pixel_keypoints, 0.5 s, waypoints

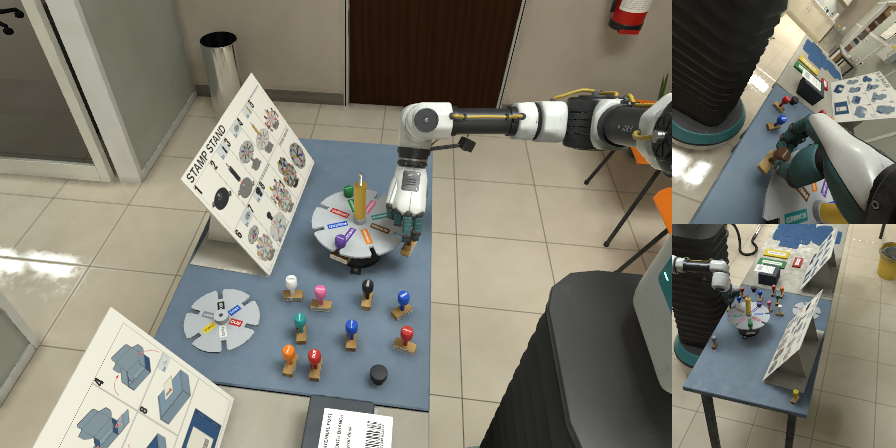R 158 13 1058, 1 71 71, -19 69 -70, 14, tips 15 34 123, 23 64 125, 5 64 124, -10 43 56, -22 42 51. Base. Camera 888, -1 -71 -71

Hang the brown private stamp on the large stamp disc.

R569437512564498505564507514t503528487i498483494m501486493r500499500l500500500 B500501500
